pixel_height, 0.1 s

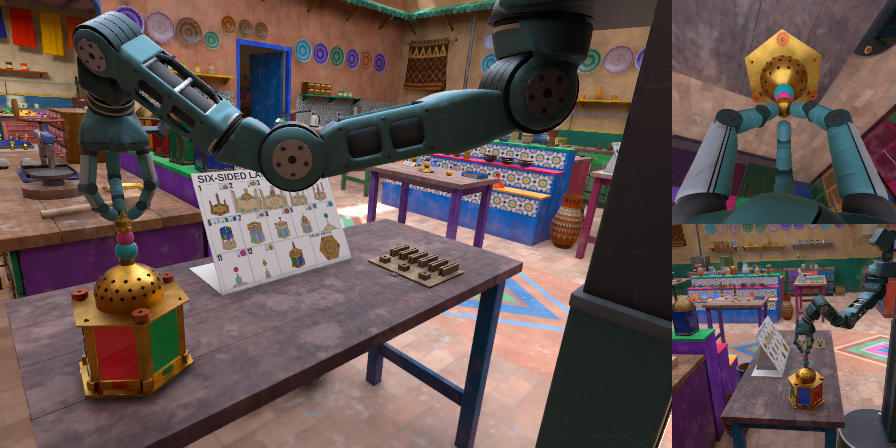R -327 177 606, 0 100 0, 56 -1 -83, 16, tips 0 -16 153, 15 9 153, -14 8 152. Base. Camera 466, 2 29 96, 100 -6 0

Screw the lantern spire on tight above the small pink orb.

R121211285500440500499t500500500i499499500m500501500 B500500500
